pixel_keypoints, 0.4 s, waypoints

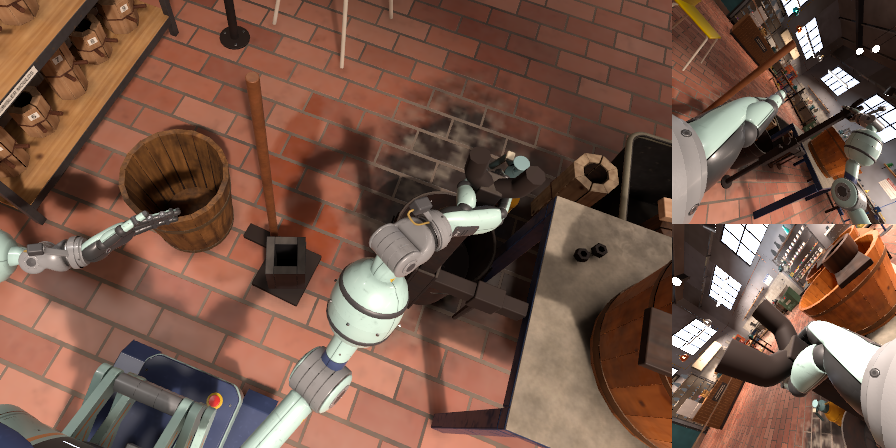R 255 -85 780, 35 -81 47, 92 39 -2, 4, tips 8 37 121, 18 58 122, 4 53 122, -12 62 120. L -368 62 948, 89 44 -12, -45 80 -40, 28, tips 55 -104 75, 26 -140 101, 5 -154 102, -18 -145 97. Camera 1719, 7 -39 -92

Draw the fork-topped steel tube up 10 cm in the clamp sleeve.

R643503456653409462665415461t512528488i502486495m500497499r500499500 L265506498306563497323529499t500500500i501498497m500500500r500500500
